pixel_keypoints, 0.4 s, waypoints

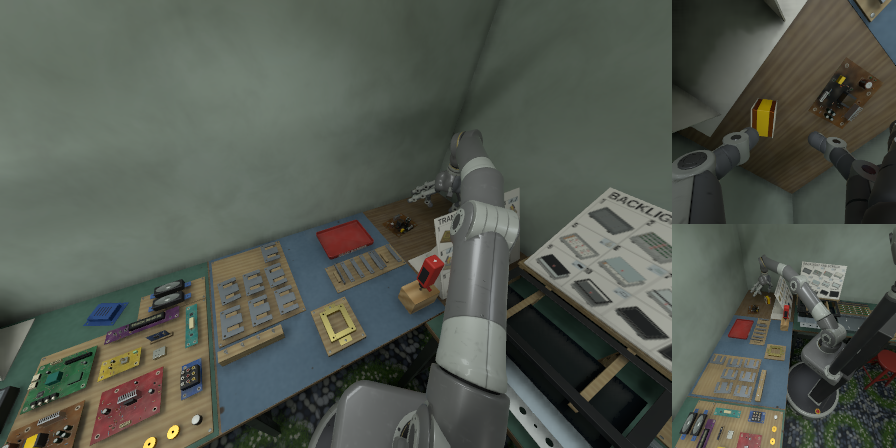R 440 -75 938, 6 65 75, -89 -31 34, 63, tips 0 -44 176, 30 125 157, 0 42 178, -30 125 157. Base. Camera 735, 0 -73 -68

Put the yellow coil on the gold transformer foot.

R619454548620489544600481545t500500500i500500500m500500500r500500500 B500500500
